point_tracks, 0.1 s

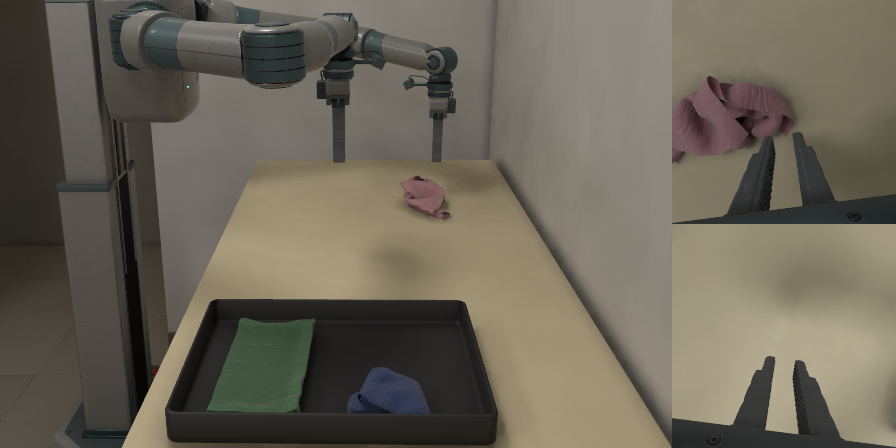R 7 -147 1715, 1 95 32, -3 32 -95, 23. L 276 -186 2206, 0 95 32, 14 -32 94, 23. Base. Camera 653, -1 -95 -33
0: (337.7, 97.8, 1.677)
1: (338.5, 151.5, 1.735)
2: (338.0, 156.3, 1.695)
10: (437.5, 111.9, 2.167)
11: (435.8, 153.4, 2.226)
12: (435.5, 157.1, 2.186)
base: (0.000, 0.000, 0.000)

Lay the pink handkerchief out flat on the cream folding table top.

0: (337.9, 98.0, 1.676)
1: (338.7, 151.6, 1.735)
2: (338.1, 156.5, 1.695)
10: (447.1, 129.8, 2.178)
11: (445.2, 170.5, 2.237)
12: (445.6, 174.7, 2.197)
base: (0.000, 0.000, 0.001)
